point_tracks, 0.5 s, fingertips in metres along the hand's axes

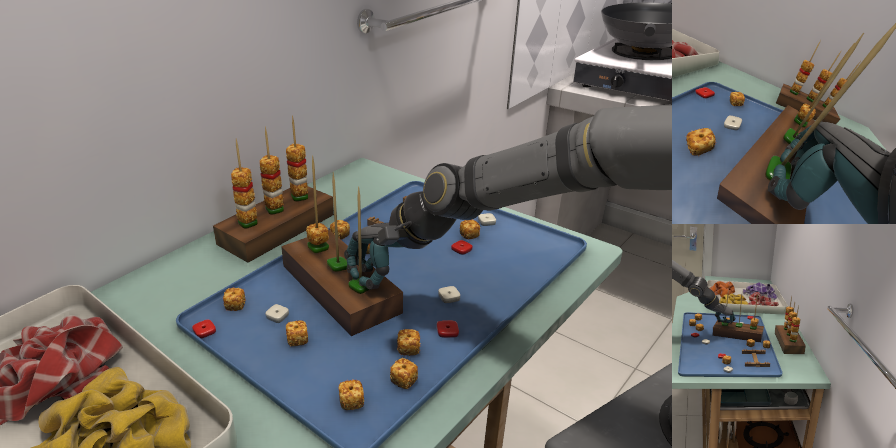R 34 86 884, -25 91 34, -51 -42 75, 1, tips 15 30 91, 15 50 92, 5 36 63. Base. Camera 578, -5 -86 -51
0: (381.5, 206.5, 0.843)
1: (362.2, 285.8, 0.876)
2: (354.5, 278.8, 0.891)
3 thumb: (0.015, 0.030, 0.091)
4 index: (0.015, 0.050, 0.092)
5 middle: (0.005, 0.036, 0.063)
base: (0.000, 0.000, 0.000)

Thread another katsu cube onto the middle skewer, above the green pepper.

0: (389.9, 180.8, 0.834)
1: (375.1, 266.7, 0.856)
2: (356.6, 251.1, 0.892)
3 thumb: (0.013, 0.011, 0.091)
4 index: (0.013, 0.067, 0.091)
